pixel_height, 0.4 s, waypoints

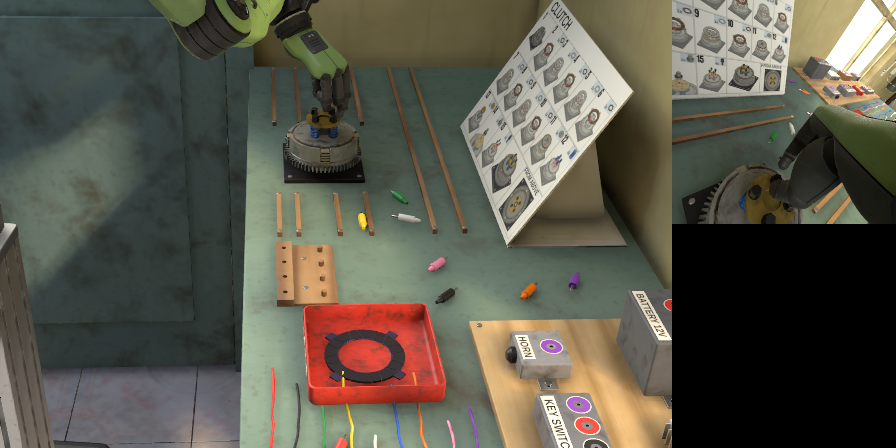R 16 696 1502, 13 99 3, 65 -6 -75, 7, tips 15 31 124, 15 63 126, 6 43 73, -10 40 65. Base. Camera 814, 2 53 85, 100 -3 0

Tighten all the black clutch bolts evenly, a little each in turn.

R333102122469402515499t500500500i500499500m500500501r500500500 B500500500
